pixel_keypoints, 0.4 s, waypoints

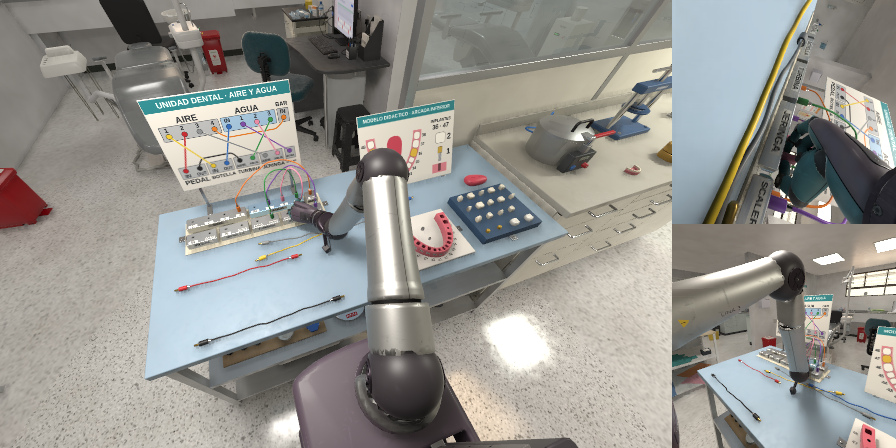R -131 -65 1027, -10 -45 89, -99 1 -11, 2, tips 16 35 105, 19 60 108, 6 45 63, -10 43 56, -22 41 51. Base. Camera 1605, 0 -64 -77

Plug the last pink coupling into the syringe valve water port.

R465494500469473501460473500t501493500i499507499m500500507r500498506l500498505 B500500500
